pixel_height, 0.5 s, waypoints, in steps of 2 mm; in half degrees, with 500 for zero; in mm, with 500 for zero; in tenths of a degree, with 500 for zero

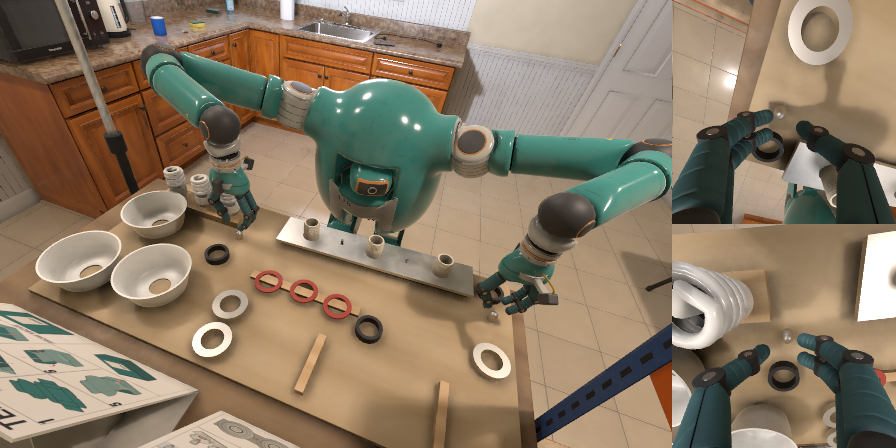R -193 512 580, 0 100 0, 93 0 -36, 30, tips 0 -24 145, 12 22 146, -12 22 146. L 379 514 384, 0 100 2, -100 0 2, 25, tips 0 22 145, 12 -20 146, -12 -20 146. Base. Camera 1462, 6 65 75, 100 -9 0

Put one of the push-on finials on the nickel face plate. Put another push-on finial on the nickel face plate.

R236223468500500500498t500502500i500498500m500498500 L496307467500500500503t500500501i500499501m500499501 B500500500
